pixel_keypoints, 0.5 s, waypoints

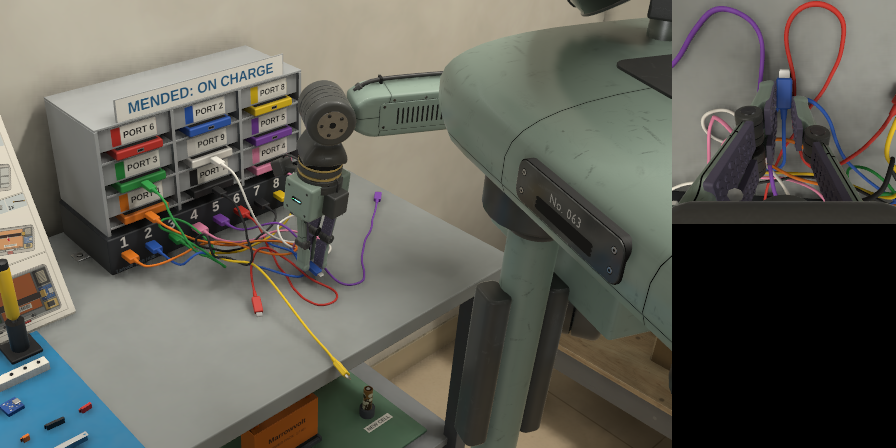R -41 48 1260, -11 81 58, -66 37 -65, 12. Base. Camera 737, 2 -85 -52

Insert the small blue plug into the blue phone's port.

R469371459474479453461480467 B500500500
